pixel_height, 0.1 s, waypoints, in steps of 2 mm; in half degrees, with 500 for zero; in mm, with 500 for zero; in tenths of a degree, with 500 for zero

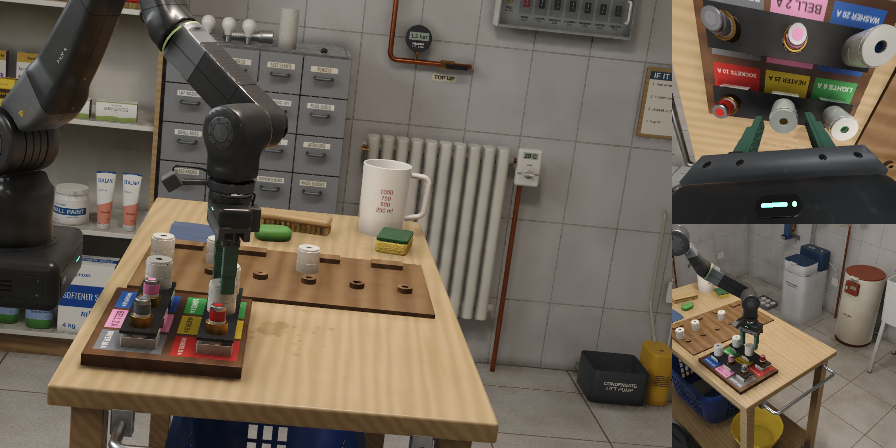R -115 500 1593, 0 100 0, -25 0 97, 58. Base. Camera 1447, 3 24 97, 99 -10 0

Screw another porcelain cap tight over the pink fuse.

R221266481 B500500500
